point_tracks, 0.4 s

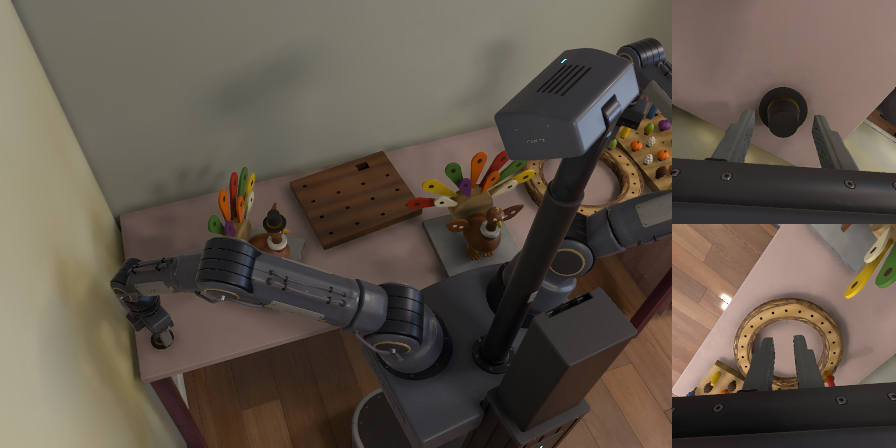R 597 -190 1390, 1 61 80, -88 -38 29, 18. L -408 249 1424, 1 61 79, 71 56 -43, 56. Base. Camera 1318, 0 -61 -79
0: (619.6, 97.9, 1.294)
1: (608.8, 141.6, 1.384)
2: (591.8, 135.9, 1.395)
10: (144.9, 304.5, 1.329)
11: (167.7, 341.2, 1.407)
12: (148.5, 320.5, 1.440)
base: (0.000, 0.000, 0.000)

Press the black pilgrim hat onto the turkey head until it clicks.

0: (619.5, 97.9, 1.294)
1: (608.9, 141.6, 1.384)
2: (591.9, 135.9, 1.395)
10: (147.7, 309.6, 1.347)
11: (170.0, 345.5, 1.425)
12: (151.0, 324.9, 1.458)
